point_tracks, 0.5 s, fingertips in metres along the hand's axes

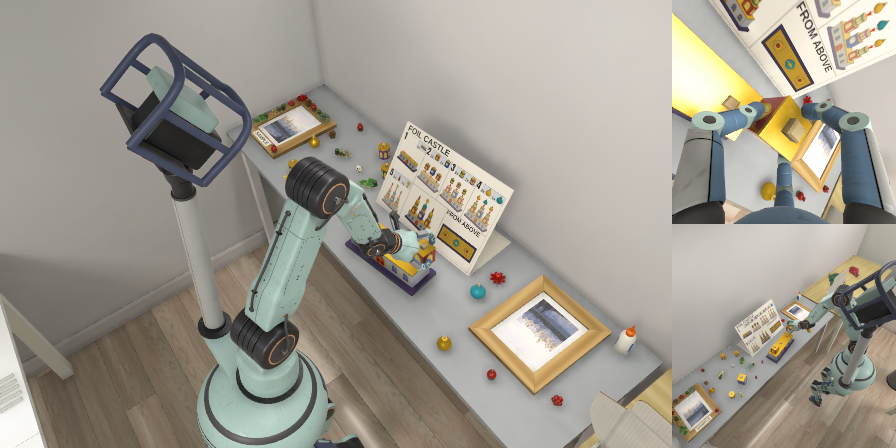R 256 75 1635, 67 15 73, 72 14 -68, 49, tips 0 -33 146, 26 16 145, -30 18 146. Base. Camera 1474, -10 -65 -75
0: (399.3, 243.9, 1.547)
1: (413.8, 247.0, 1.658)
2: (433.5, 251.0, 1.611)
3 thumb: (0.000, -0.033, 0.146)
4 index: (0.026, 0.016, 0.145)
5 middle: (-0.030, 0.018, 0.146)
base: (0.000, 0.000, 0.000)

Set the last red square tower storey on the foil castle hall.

0: (386.2, 240.3, 1.574)
1: (401.1, 242.7, 1.684)
2: (416.8, 244.7, 1.649)
3 thumb: (0.000, -0.015, 0.140)
4 index: (0.007, 0.004, 0.137)
5 middle: (-0.009, 0.004, 0.137)
